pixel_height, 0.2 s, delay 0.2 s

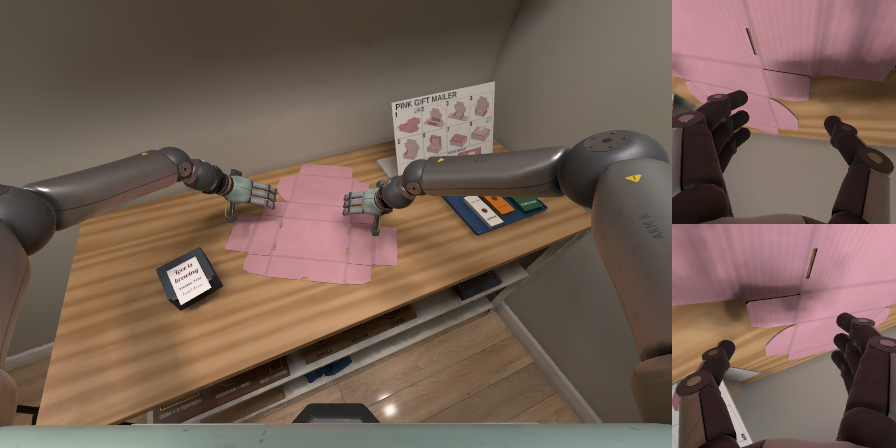R 93 646 583, -23 82 52, -97 -24 -5, 109, tips 0 -64 146, 23 62 147, 0 62 147, -23 62 147. L -241 637 612, 39 81 43, -91 29 28, 82, tips 0 54 145, 23 -46 146, 0 -46 146, -23 -46 146. Base. Camera 718, 0 78 63, 100 0 0

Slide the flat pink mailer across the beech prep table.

R365207071500500500501t500499499i500500500m500500500r500500500 L260200069500500500482t500490500i500506500m500506500r500506500 B500500500
